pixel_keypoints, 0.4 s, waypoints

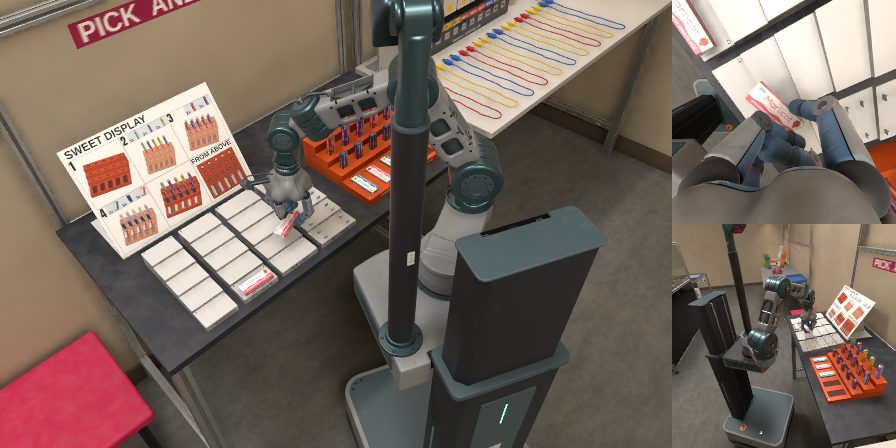R -114 -18 1351, -2 68 73, 45 -65 62, 0, tips 0 23 127, 22 0 160, 0 -18 94, -22 0 160. Base. Camera 1875, -6 -70 -71

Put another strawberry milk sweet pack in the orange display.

R483403539483461535485451539t500505494i483500492m500495501r518500492 B500500500
